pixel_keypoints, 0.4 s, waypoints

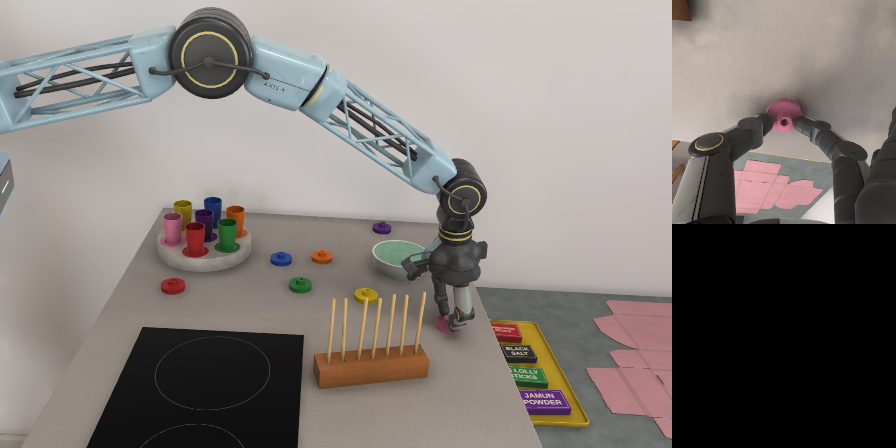R 222 174 1195, 4 85 52, -27 -50 83, 25, tips 0 -26 176, 30 124 157, 0 22 178, -30 125 157. Camera 687, 7 -90 -43

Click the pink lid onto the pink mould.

R615557500613637508609627493t500508500i500500500m500493500r500500500
